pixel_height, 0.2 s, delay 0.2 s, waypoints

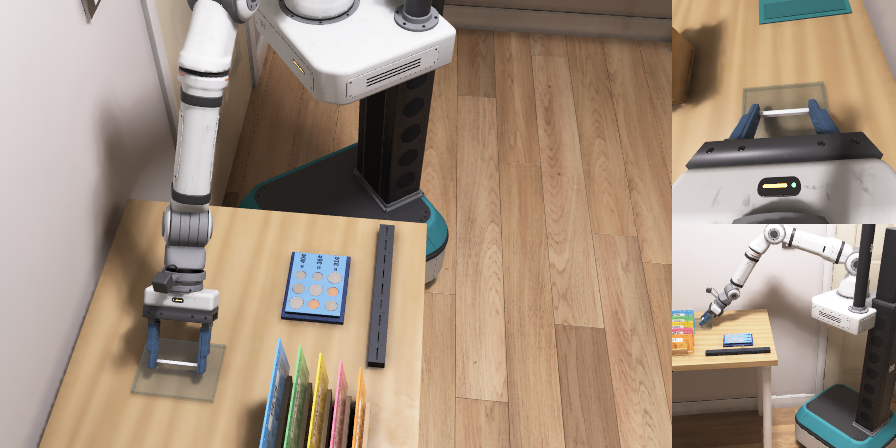R -252 1096 588, -9 69 -72, -99 0 12, 69. Base. Camera 1123, 0 78 62, 100 0 0

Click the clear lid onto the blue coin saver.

R178351052499491501490
